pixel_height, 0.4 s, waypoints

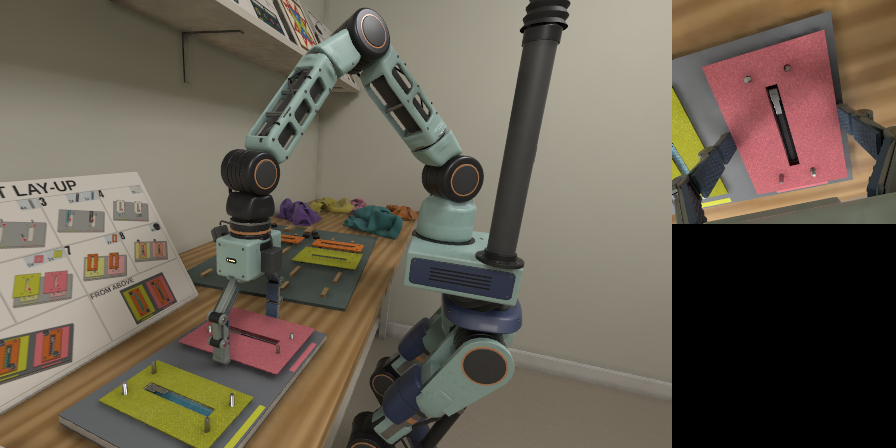R -127 336 513, 0 100 -1, 37 1 93, 131. Base. Camera 359, 2 24 97, 100 -6 0

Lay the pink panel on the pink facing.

R249336021500499500507 B500500500
